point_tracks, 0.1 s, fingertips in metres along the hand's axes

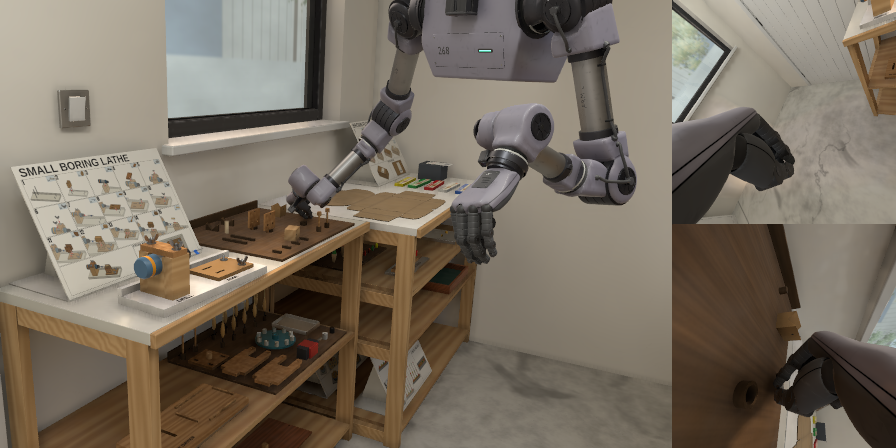R -93 -29 1978, 42 61 68, -67 -29 68, 0, tips 13 39 124, 21 53 125, 5 44 69, -11 40 61, -27 37 56. L 224 49 975, 7 99 13, 86 -13 50, 0, tips 14 -41 123, 21 -51 125, 5 -50 125, -11 -51 122, -29 -52 109. Base. Camera 493, 4 -97 -25
0: (289.2, 190.4, 1.897)
1: (308.5, 215.0, 1.972)
2: (304.5, 213.2, 1.985)
3 thumb: (0.013, 0.039, 0.124)
4 index: (0.021, 0.053, 0.125)
5 middle: (0.005, 0.044, 0.069)
6 ring: (-0.011, 0.040, 0.061)
7 little: (-0.027, 0.037, 0.056)
10: (471.3, 178.8, 0.959)
11: (479.1, 252.5, 0.980)
12: (469.9, 254.5, 0.970)
13 thumb: (0.014, -0.041, 0.123)
14 index: (0.021, -0.051, 0.125)
15 middle: (0.005, -0.050, 0.125)
16 ring: (-0.011, -0.051, 0.122)
17 little: (-0.029, -0.052, 0.109)
base: (0.000, 0.000, 0.000)

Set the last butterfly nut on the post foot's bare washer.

0: (289.4, 190.7, 1.897)
1: (308.7, 215.3, 1.972)
2: (304.8, 213.6, 1.985)
3 thumb: (0.018, 0.054, 0.118)
4 index: (0.020, 0.038, 0.119)
5 middle: (0.005, 0.044, 0.066)
6 ring: (-0.011, 0.041, 0.058)
7 little: (-0.027, 0.038, 0.053)
10: (471.4, 178.8, 0.959)
11: (479.4, 252.5, 0.980)
12: (470.0, 254.5, 0.970)
13 thumb: (0.015, -0.043, 0.123)
14 index: (0.021, -0.048, 0.124)
15 middle: (0.005, -0.049, 0.125)
